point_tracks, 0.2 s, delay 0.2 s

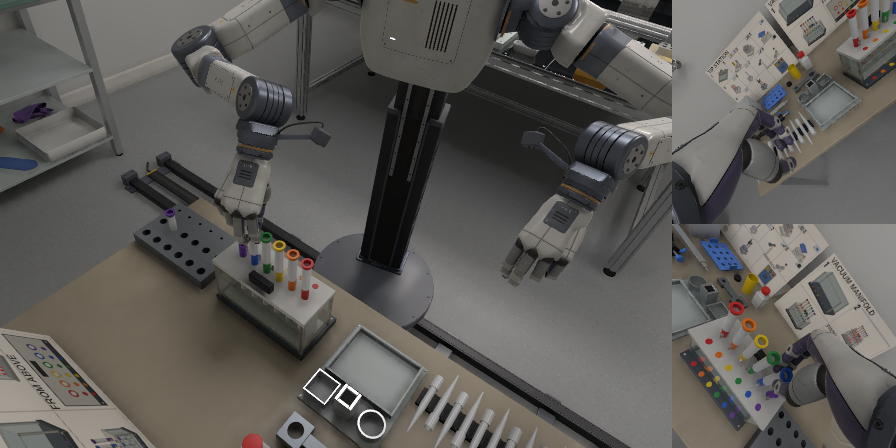R -144 15 801, -9 68 72, -25 69 -68, 8, tips 15 33 124, 24 55 125, 6 57 126, -10 43 56, -22 42 51. L 294 74 743, -9 70 70, 67 -48 57, 16, tips 15 -31 124, 24 -62 125, 7 -63 125, -10 -40 66, -21 -39 59. Camera 1593, 9 -70 -71
0: (249.8, 180.0, 0.714)
1: (255.4, 226.2, 0.810)
2: (249.6, 237.4, 0.791)
3: (0.015, 0.033, 0.124)
4: (0.024, 0.055, 0.125)
5: (0.006, 0.057, 0.126)
6: (-0.010, 0.043, 0.056)
7: (-0.022, 0.042, 0.051)
10: (547.7, 215.7, 0.659)
11: (521.5, 262.8, 0.753)
12: (511.6, 274.9, 0.733)
13: (0.015, -0.031, 0.124)
14: (0.024, -0.062, 0.125)
15: (0.007, -0.063, 0.125)
16: (-0.010, -0.040, 0.066)
17: (-0.021, -0.039, 0.059)

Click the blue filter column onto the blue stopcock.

0: (249.6, 171.8, 0.705)
1: (257.7, 214.9, 0.810)
2: (246.8, 235.5, 0.775)
3: (0.015, 0.023, 0.124)
4: (0.024, 0.070, 0.125)
5: (0.006, 0.070, 0.126)
6: (-0.010, 0.041, 0.060)
7: (-0.021, 0.040, 0.055)
10: (547.8, 215.7, 0.658)
11: (521.5, 262.9, 0.753)
12: (511.7, 274.8, 0.733)
15: (0.007, -0.062, 0.125)
